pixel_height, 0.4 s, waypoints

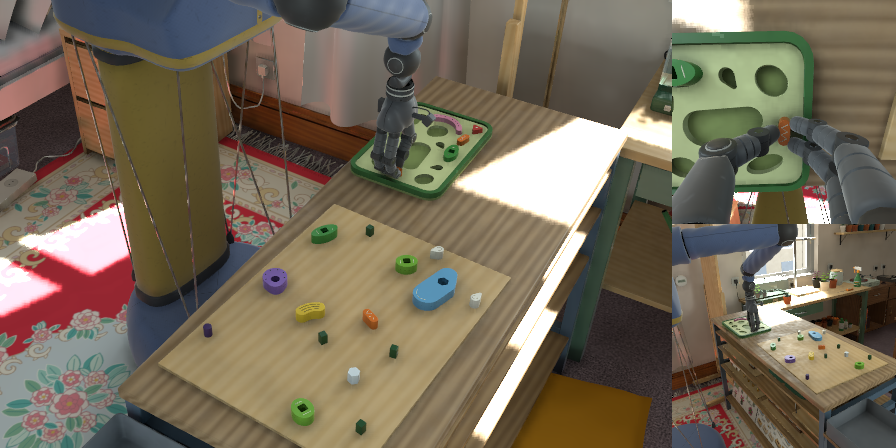R 145 1146 1631, -1 100 -1, -58 -1 -81, 11, tips 0 -17 177, 15 17 178, -15 16 178. Base. Camera 1185, 1 63 78, 100 -1 0

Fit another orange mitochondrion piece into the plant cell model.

R394163038500500500499t500499500i500501500m500501500
